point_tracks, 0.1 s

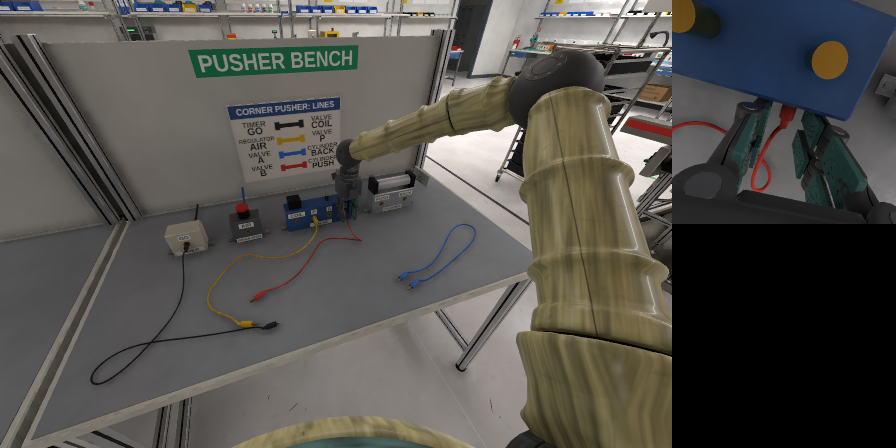R 41 -38 924, -1 77 63, 94 -21 26, 31. Base. Camera 1427, 0 -78 -63
0: (347.5, 183.8, 0.848)
1: (339.6, 213.9, 0.917)
2: (352.8, 211.1, 0.931)
base: (0.000, 0.000, 0.000)

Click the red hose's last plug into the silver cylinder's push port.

0: (347.2, 183.0, 0.840)
1: (339.3, 213.4, 0.909)
2: (352.6, 210.6, 0.923)
